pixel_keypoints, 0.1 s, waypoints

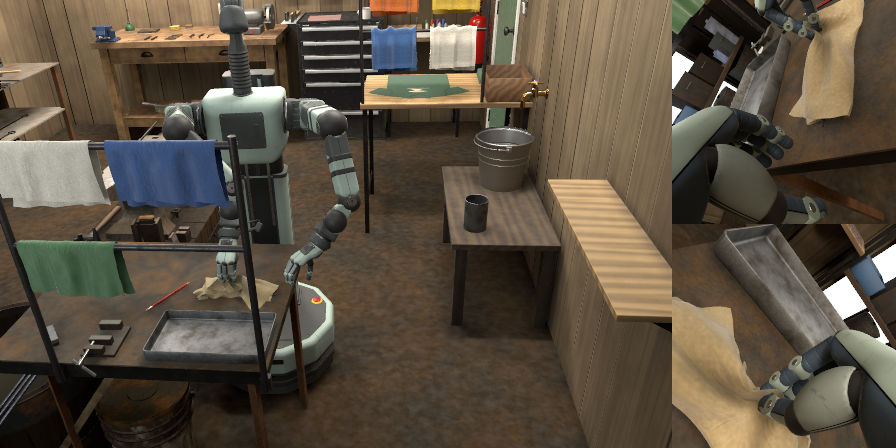R -306 160 1726, 4 90 44, -12 44 -89, 0, tips 13 31 104, 18 41 105, 2 38 105, -10 54 101. L -108 161 1710, -10 91 40, 85 -13 51, 50, tips 13 -8 105, 18 -71 106, 3 -70 105, -11 -72 102. Base. Camera 1724, -4 -88 -47

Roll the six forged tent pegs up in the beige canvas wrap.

R392524499397574500395581495t502514495i498491496m501495497r500500500 L465525500475577501451584498t500499500i500500500m500500500r500499500 B500500500
